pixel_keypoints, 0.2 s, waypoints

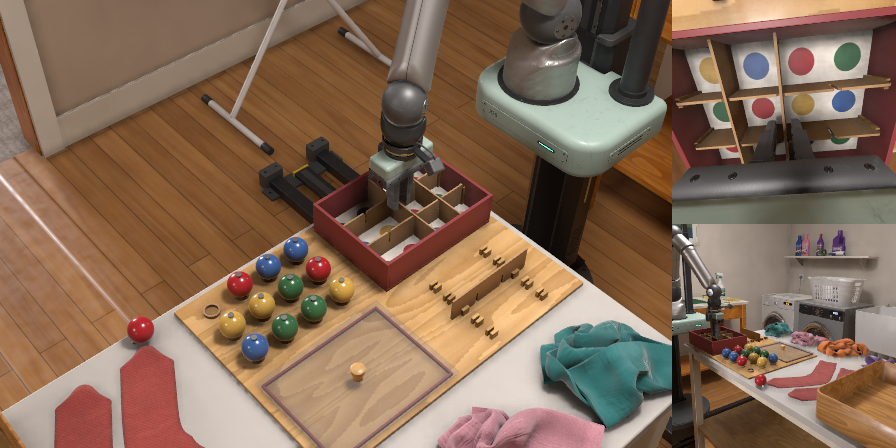R 114 -45 1725, 1 70 72, -76 47 -45, 18. Base. Camera 1275, -1 -70 -72

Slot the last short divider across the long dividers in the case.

R570374484575444484559457485 B500501500
